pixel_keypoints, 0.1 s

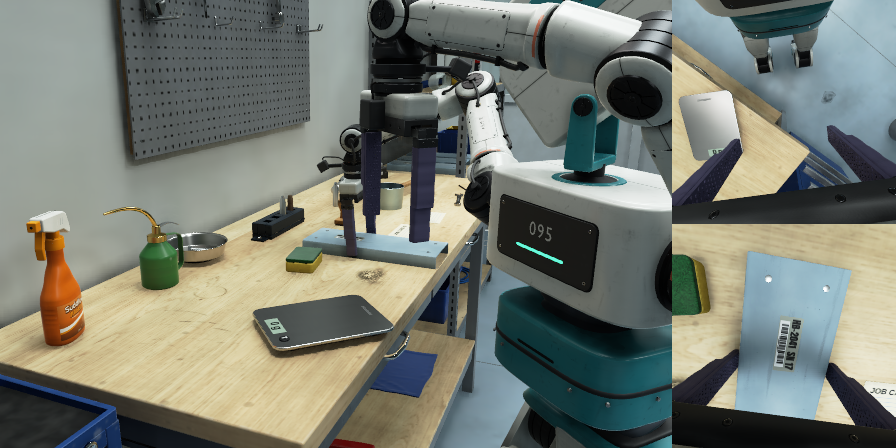R 65 42 1507, 8 95 30, 39 -31 87, 128. L 77 -7 807, 0 96 27, 38 25 -89, 128. Camera 1372, 0 -96 -27

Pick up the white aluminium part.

R522458504514541500535516502 L559357500
